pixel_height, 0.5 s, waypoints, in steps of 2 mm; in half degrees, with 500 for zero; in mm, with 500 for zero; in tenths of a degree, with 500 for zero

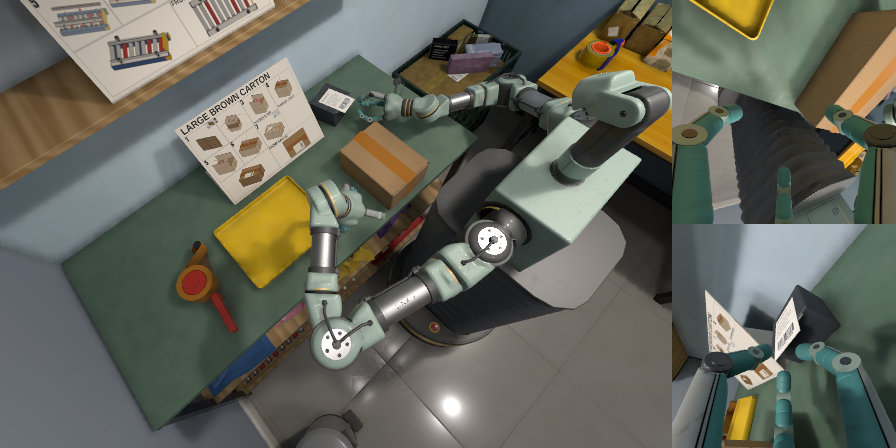R 52 875 856, -94 17 28, 15 99 -9, 32, tips 0 -24 147, 20 12 147, -21 12 147. L 29 797 387, 34 88 32, -26 -24 94, 104, tips 0 60 147, 52 -30 147, -52 -30 147. Base. Camera 1782, -4 91 40, 100 5 0

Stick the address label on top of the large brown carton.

R354106447502500502477t500507498i491494497m509495497 L359211492500500500501t500500500i500500500m500500500 B500500500
